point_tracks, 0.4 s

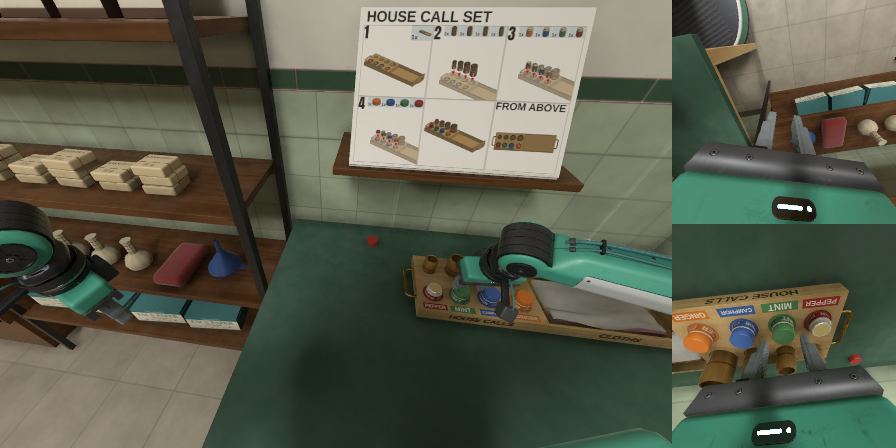R 311 144 603, 1 49 87, -100 -4 3, 47. L -389 157 458, -1 67 74, -88 -35 31, 24. Base. Head -8 40. Camera 1415, 0 -76 -64
0: (494.6, 266.7, 0.498)
1: (482.0, 284.9, 0.601)
2: (453.0, 283.6, 0.604)
10: (64.7, 275.9, 0.369)
11: (109.2, 305.3, 0.465)
12: (124.3, 316.7, 0.451)
base: (0.000, 0.000, 0.000)
head: (-0.139, 0.698)

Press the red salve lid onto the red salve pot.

0: (489.0, 265.5, 0.500)
1: (477.3, 283.7, 0.604)
2: (448.5, 282.5, 0.606)
10: (65.2, 275.6, 0.370)
11: (109.5, 305.2, 0.465)
12: (124.6, 316.5, 0.451)
